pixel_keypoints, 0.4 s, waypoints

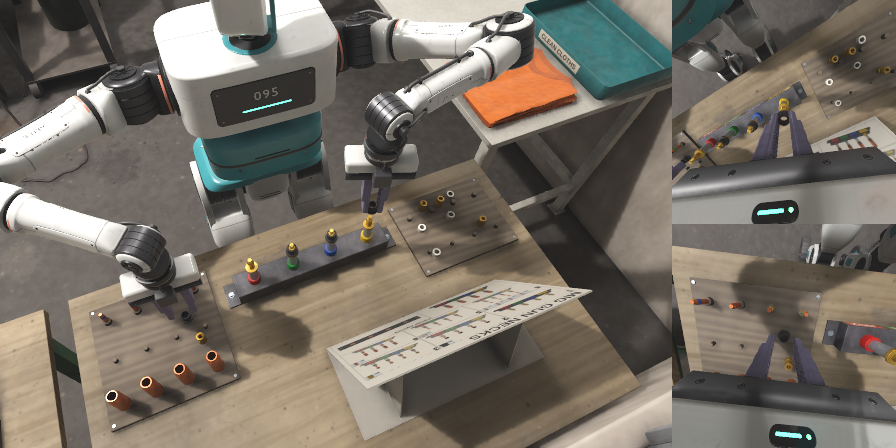R -317 174 981, -3 52 85, 93 -30 22, 35. L 75 -39 991, -4 52 85, 100 -2 6, 19. Base. Camera 991, 3 -52 -85

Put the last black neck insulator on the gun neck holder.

R330589500332632500359618500 L541426518539478516530478517 B500500500
